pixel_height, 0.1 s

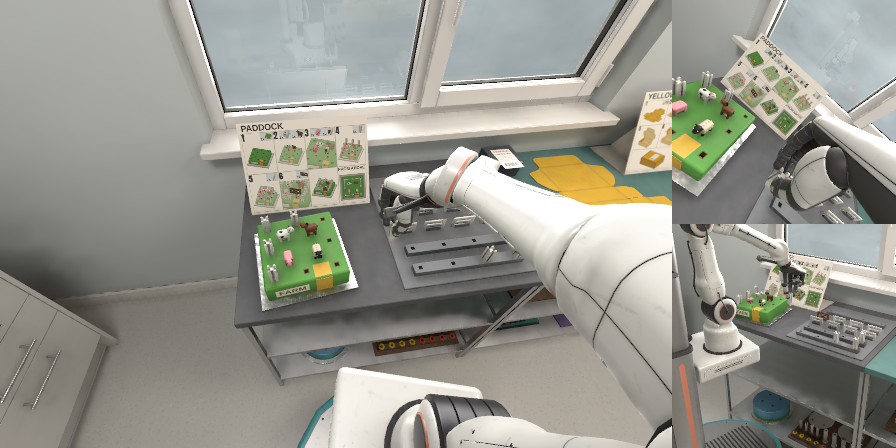R 147 548 466, 2 100 2, -28 -1 96, 14, tips 22 50 177, 33 85 178, 9 85 178, -14 61 79, -31 59 72. Base. Camera 744, 0 76 65, 100 0 0

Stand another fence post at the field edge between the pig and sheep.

R374225209500497501486t500511497i499496499m499494498r500500500l501500500 B500500500
